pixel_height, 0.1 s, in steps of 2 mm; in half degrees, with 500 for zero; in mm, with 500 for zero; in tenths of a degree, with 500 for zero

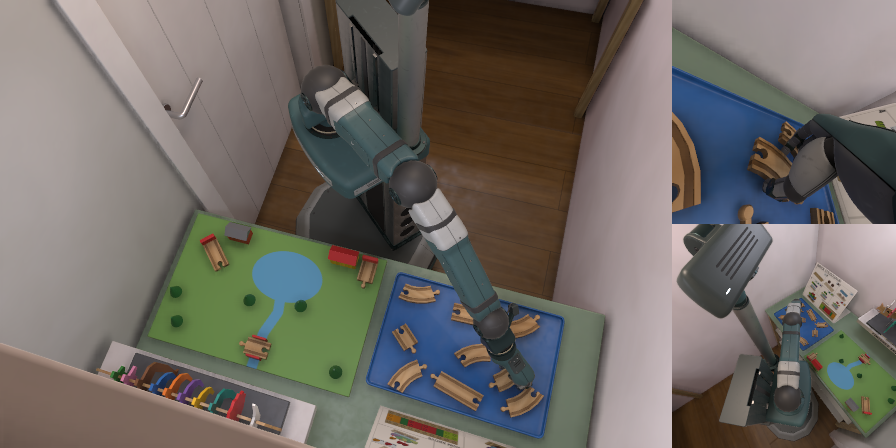R 293 1509 216, -6 100 -4, 63 1 -78, 25, tips 15 19 124, 15 74 125, 6 44 71. Base. Camera 2308, -9 92 39, 100 9 0

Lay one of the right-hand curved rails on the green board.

R511374400488477512485t500503500i500497500m500500501 B500500500
